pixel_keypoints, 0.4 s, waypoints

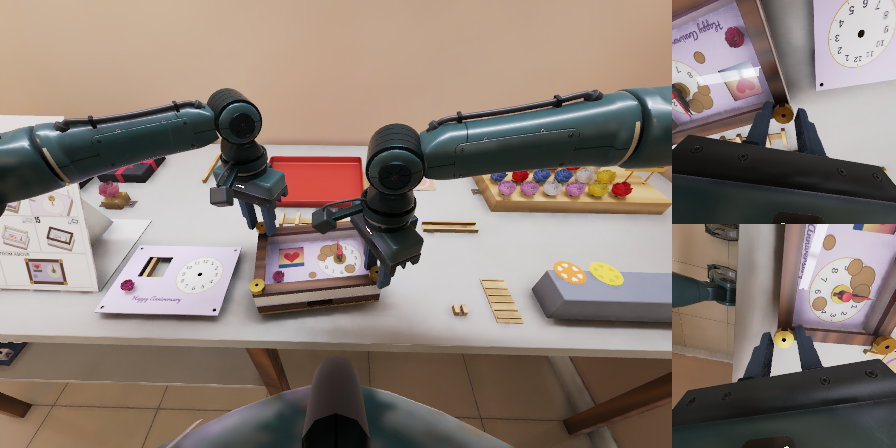R 66 77 465, 1 71 70, -43 -63 65, 30. L -140 2 543, 0 72 69, -92 -28 29, 30. Base. Head 0 44. Camera 457, 0 -72 -69

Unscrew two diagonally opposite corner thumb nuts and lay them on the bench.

R548489500543577521536563480 L412419500421497492429502508 B500500500 E499498
